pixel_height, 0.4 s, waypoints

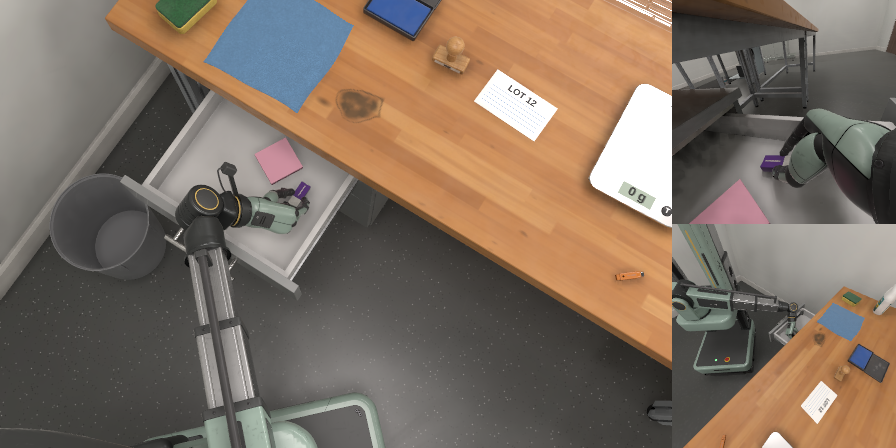R -92 1457 405, 35 76 55, 85 0 -53, 7, tips 16 32 124, 16 64 125, 7 45 62, -10 43 56. Camera 1491, -1 97 23, 100 1 0

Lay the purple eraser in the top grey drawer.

R297199015500500500501t500499500i500501500m500500500r500499501
